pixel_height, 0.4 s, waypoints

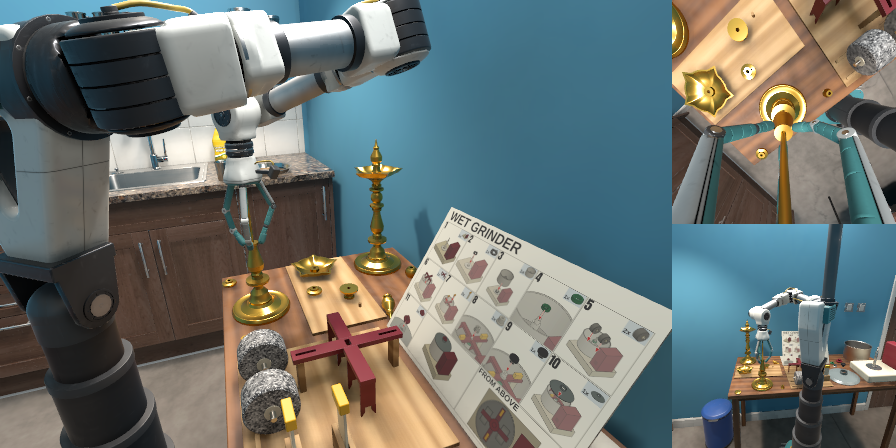R -215 326 784, -1 100 -1, -79 -1 -61, 32, tips 0 -23 200, 17 11 199, -22 11 200. Base. Camera 509, -2 35 94, 100 5 0

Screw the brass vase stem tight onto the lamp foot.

R251241183501387501503t500500500i503501500m501501500 B500500500
